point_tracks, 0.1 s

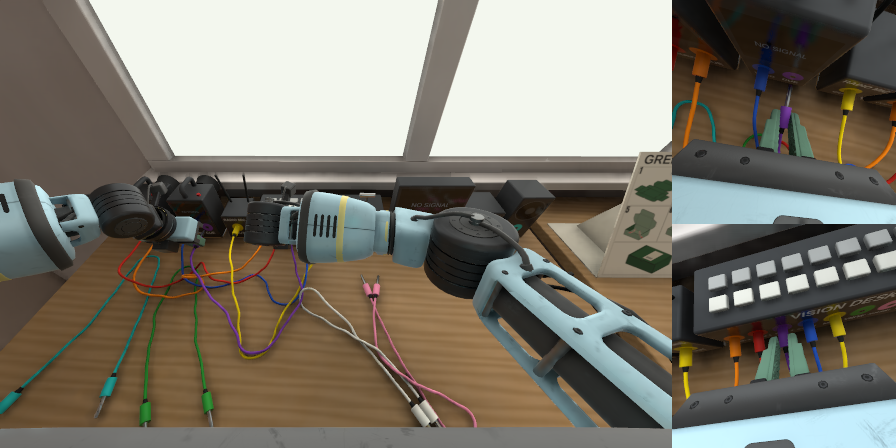R -117 20 598, 1 9 100, 100 0 -1, 13. L -358 46 578, 0 33 95, 100 0 0, 13. Base. Head 0 46. Camera 505, 0 -70 -71
0: (279.1, 227.2, 0.478)
1: (284.4, 230.4, 0.598)
2: (296.9, 230.4, 0.598)
10: (160.7, 226.3, 0.465)
11: (201.4, 240.9, 0.578)
12: (188.4, 240.9, 0.578)
base: (0.000, 0.000, 0.000)
head: (0.000, 0.798)

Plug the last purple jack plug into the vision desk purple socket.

0: (280.5, 226.3, 0.485)
1: (287.7, 228.3, 0.605)
2: (295.3, 228.3, 0.605)
10: (161.3, 226.0, 0.467)
11: (199.2, 240.7, 0.580)
12: (191.4, 240.7, 0.581)
